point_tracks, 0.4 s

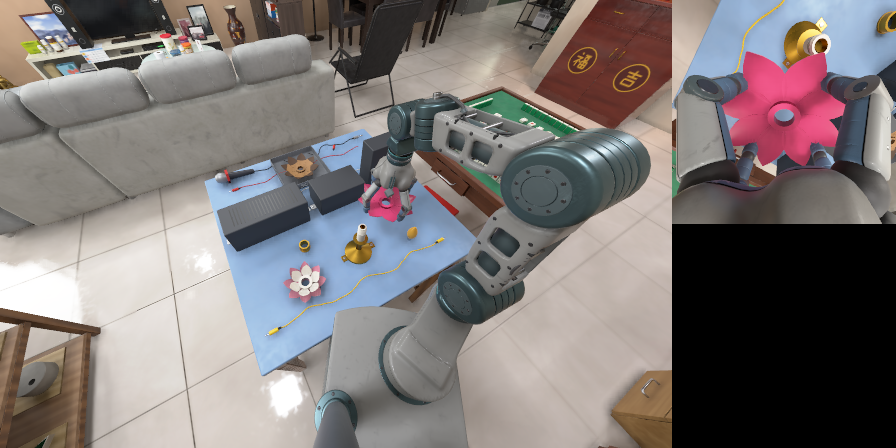R 155 -73 686, 1 56 83, -45 -74 50, 120, tips 0 -69 157, 69 0 158, 0 70 158, -69 0 158. Base. Head 8 56. Camera 746, 0 -56 -83
0: (394.1, 169.6, 0.586)
1: (399.2, 215.7, 0.651)
2: (373.6, 184.2, 0.721)
3: (0.000, -0.069, 0.157)
4: (0.069, 0.000, 0.158)
5: (0.000, 0.070, 0.158)
6: (-0.069, 0.000, 0.158)
base: (0.000, 0.000, 0.000)
head: (0.138, 0.977)

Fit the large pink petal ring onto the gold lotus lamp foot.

0: (371.8, 186.9, 0.560)
1: (382.8, 228.0, 0.635)
2: (350.9, 203.1, 0.685)
3: (0.000, -0.061, 0.158)
4: (0.055, 0.000, 0.158)
5: (0.000, 0.056, 0.158)
6: (-0.055, 0.000, 0.158)
base: (0.000, 0.000, -0.001)
head: (0.136, 0.975)
